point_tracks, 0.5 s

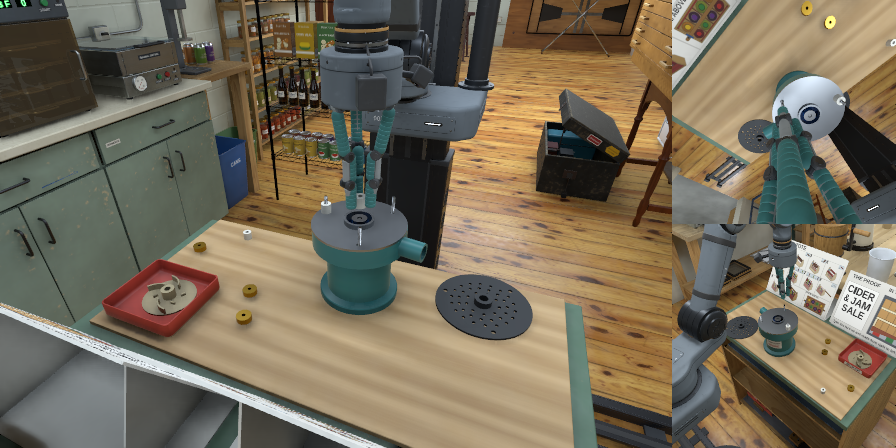R 35 -40 586, 2 85 52, -92 -19 34, 16. Base. Camera 1334, -2 -85 -52
0: (359.7, 113.4, 0.523)
1: (370.7, 197.7, 0.580)
2: (347.3, 193.6, 0.592)
base: (0.000, 0.000, 0.000)

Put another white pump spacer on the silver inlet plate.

0: (358.9, 144.4, 0.545)
1: (367.9, 222.3, 0.603)
2: (348.8, 218.6, 0.613)
